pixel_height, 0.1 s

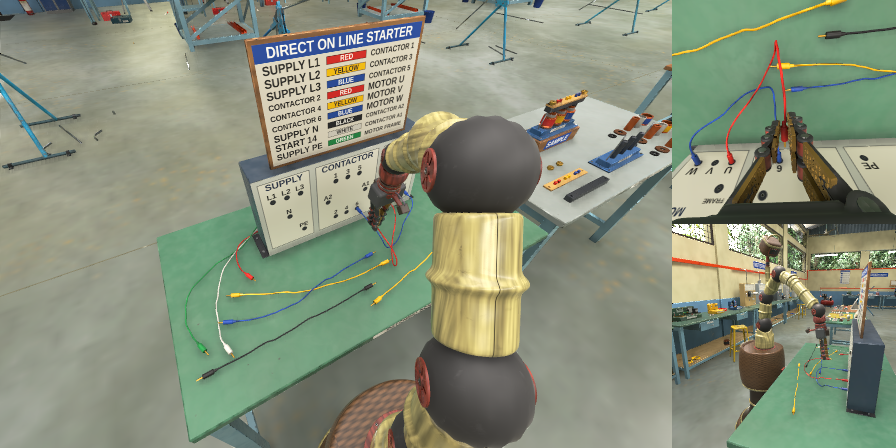R 132 667 649, -8 98 17, -88 1 -48, 12. Base. Head -25 46. Camera 803, 0 72 69, 100 0 0

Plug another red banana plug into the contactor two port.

R357224119500499501495 B500500500
